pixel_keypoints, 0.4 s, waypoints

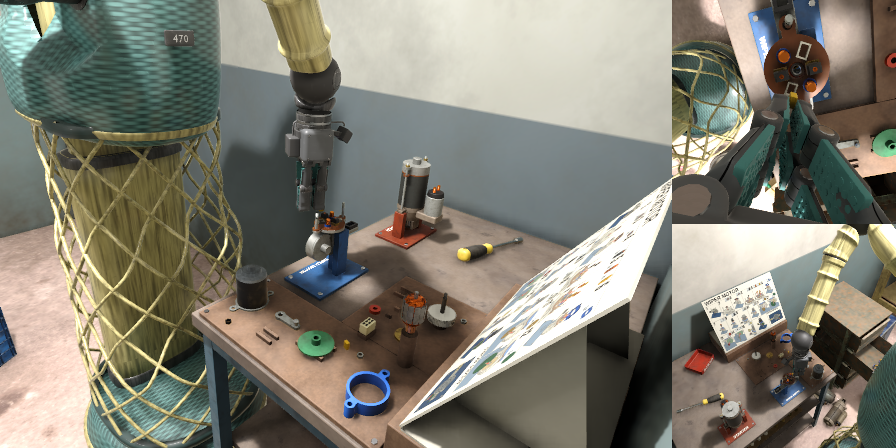R -50 -46 823, -6 90 43, 32 43 -84, 5. Base. Camera 490, 6 -90 -43

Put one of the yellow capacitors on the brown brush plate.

R470384518472472506475476511 B500500500
